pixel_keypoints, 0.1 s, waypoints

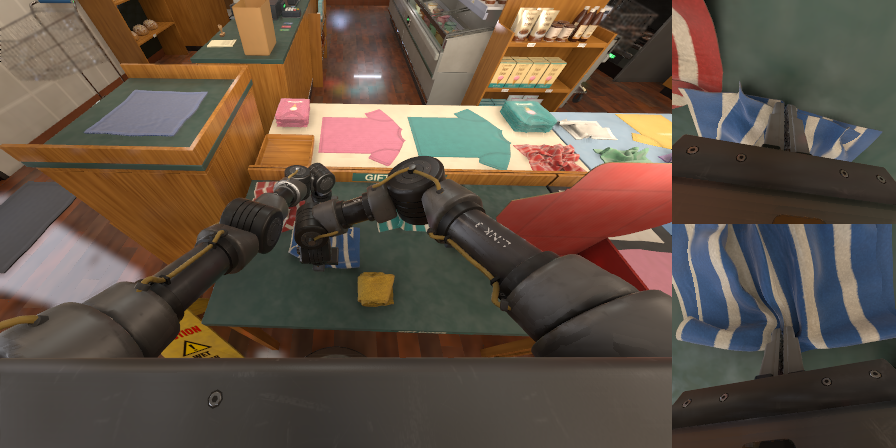R -47 123 755, 1 30 95, 100 3 -2, 2. L -49 -2 847, 0 68 74, 100 3 -3, 3. Base. Head 0 54. Camera 1502, 0 -58 -81

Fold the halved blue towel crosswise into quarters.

R482543503481553502490553502 L485463501490499502482499502 B500500500 E500500
